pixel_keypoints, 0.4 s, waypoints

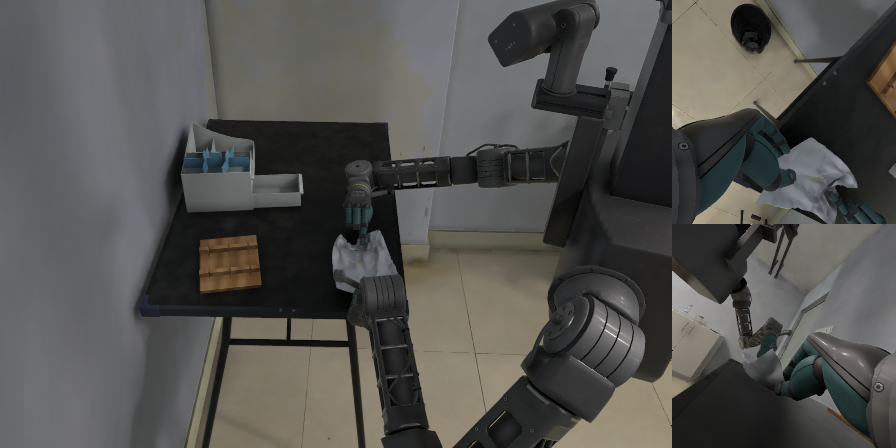R 62 39 1470, -3 97 -25, -11 -26 -96, 0, tips 15 41 125, 17 52 126, 7 45 63, -10 43 56. L 55 140 1306, 7 -39 92, 24 -89 -39, 26, tips 14 -26 124, 21 -66 124, 4 -69 126, -13 -64 122. Base. Camera 1737, 2 -79 -61

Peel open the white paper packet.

R525452500525525502524522497t503530485i505471485m500500500r500499500 L517598470520555480516581474t500498500i500501500m500505500r500500500 B500500500
